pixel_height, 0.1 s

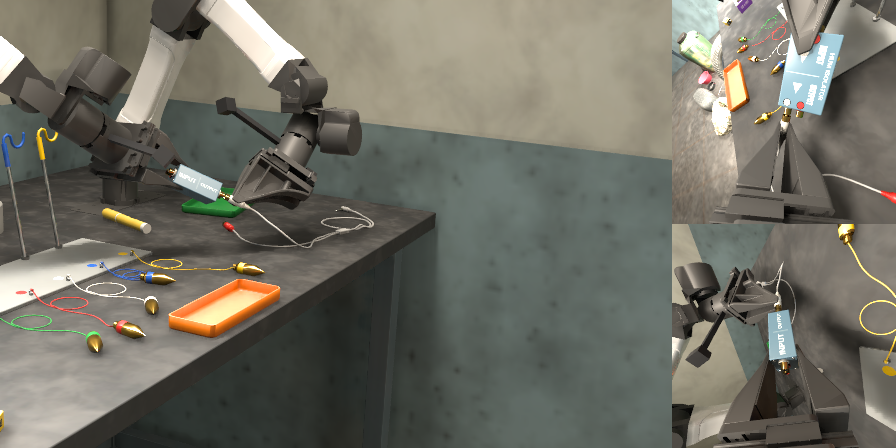R -213 291 1354, 55 54 64, -27 84 -47, 30. L -131 325 1382, -32 62 -72, -47 56 68, 10. Camera 413, 1 25 97, 100 -6 0

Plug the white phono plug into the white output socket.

R178175122500500500490 L234195090500500500490
